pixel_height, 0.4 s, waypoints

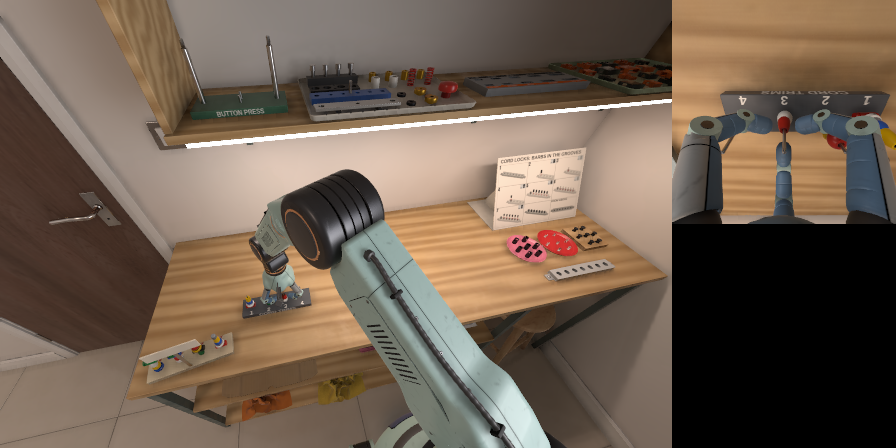R -168 724 400, 0 100 0, -95 0 31, 28, tips 0 -23 133, 19 11 133, -19 11 132. Base. Camera 774, 0 71 71, 100 0 0

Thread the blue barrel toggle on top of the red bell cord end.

R293275091501495501504t500498500i502501500m498501500 B500500500
